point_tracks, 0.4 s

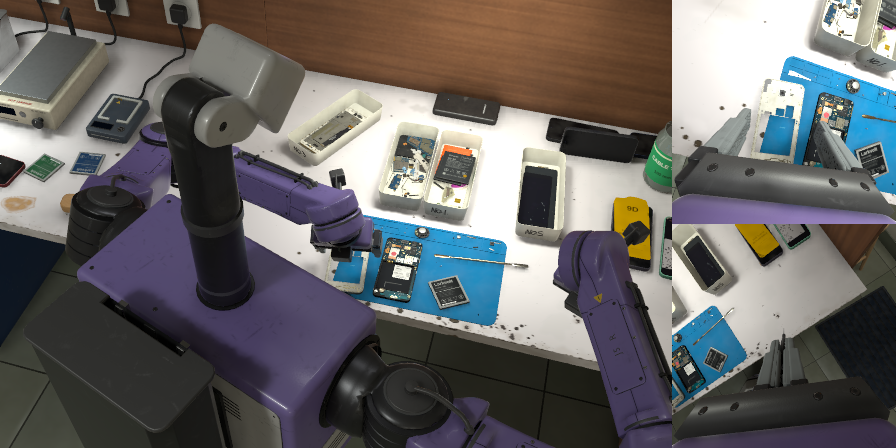R 382 114 1219, 26 32 91, 77 50 -40, 7. L 25 40 1451, 12 26 96, 99 7 -15, 89. Base. Camera 1165, 0 -66 -75
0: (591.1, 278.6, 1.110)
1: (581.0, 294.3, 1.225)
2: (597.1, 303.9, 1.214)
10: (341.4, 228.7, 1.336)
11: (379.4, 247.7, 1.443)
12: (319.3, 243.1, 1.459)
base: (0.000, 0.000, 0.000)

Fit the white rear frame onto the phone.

0: (601.6, 288.9, 1.101)
1: (590.9, 300.5, 1.216)
2: (603.9, 306.0, 1.209)
10: (342.6, 229.5, 1.336)
11: (376.9, 248.5, 1.447)
12: (316.8, 241.7, 1.457)
